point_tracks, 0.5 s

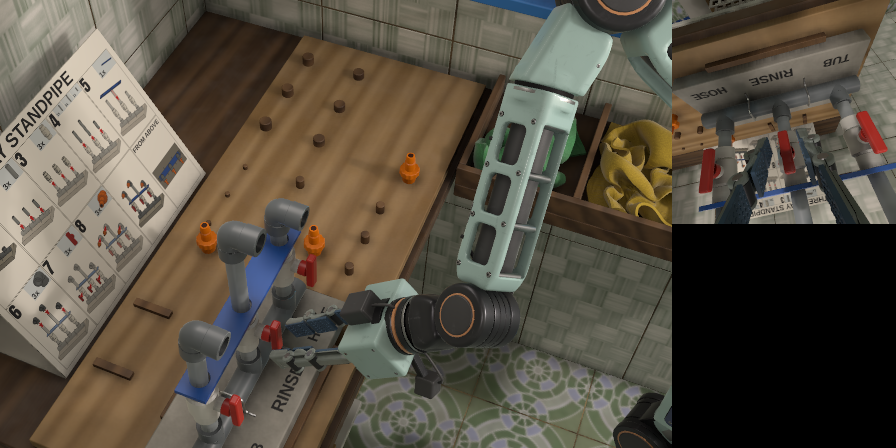R -50 146 1141, -69 18 70, -38 73 -57, 36. Base. Camera 1156, 0 -63 -78
0: (364.4, 331.1, 1.058)
1: (303.8, 323.2, 1.157)
2: (285.6, 359.4, 1.125)
base: (0.000, 0.000, 0.000)

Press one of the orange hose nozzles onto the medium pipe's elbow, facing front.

0: (415.2, 279.3, 1.056)
1: (354.8, 278.6, 1.160)
2: (334.8, 310.7, 1.126)
